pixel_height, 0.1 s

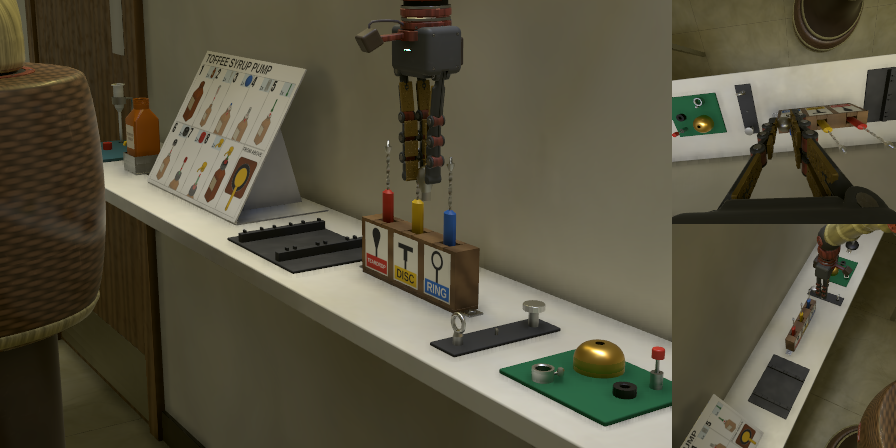R 113 280 1367, 1 100 0, -45 1 89, 21. Camera 482, 0 25 97, 100 1 0

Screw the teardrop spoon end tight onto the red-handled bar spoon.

R405136233501500501479
